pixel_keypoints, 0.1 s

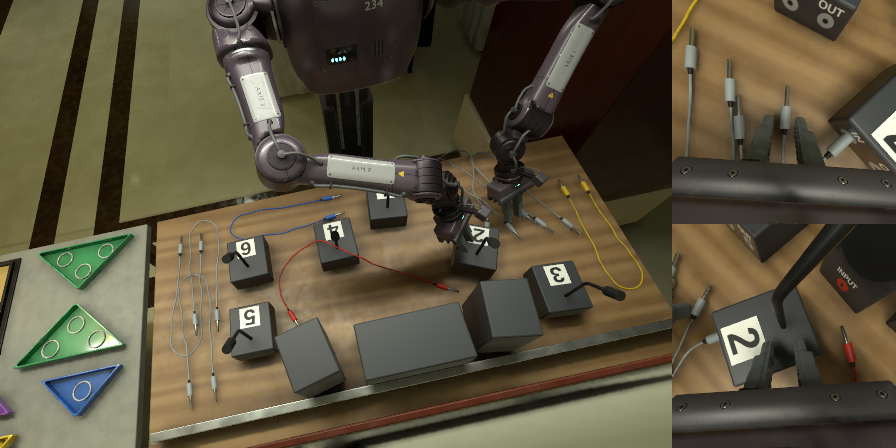R 327 47 940, 51 60 61, -50 79 -36, 22. L 477 -24 1010, 32 77 55, -86 48 -17, 23. Base. Camera 976, -9 -46 -88

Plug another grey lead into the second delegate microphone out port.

R613482500 L669439516 B500500500
